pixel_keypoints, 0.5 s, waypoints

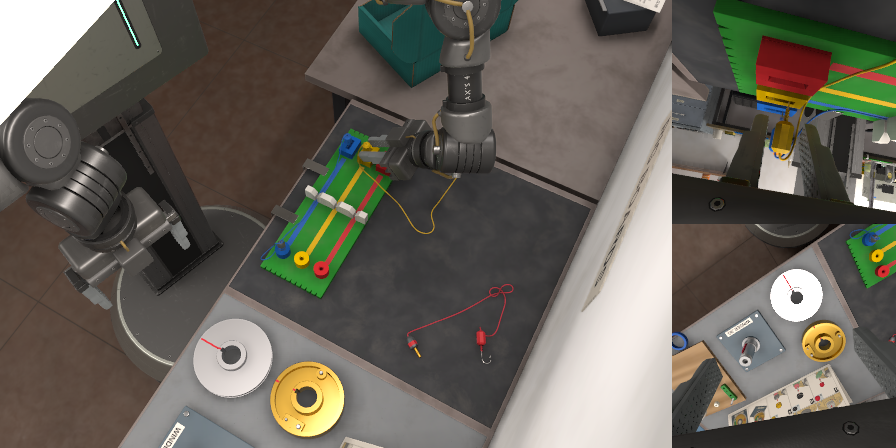R -244 56 846, 5 44 90, 75 -61 26, 110. L 68 -145 1302, -68 -9 73, -49 79 -36, 27. Base. Camera 1166, -5 -44 -90

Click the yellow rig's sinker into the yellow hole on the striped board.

R274503500 L603378452552393464569368467 B500500500
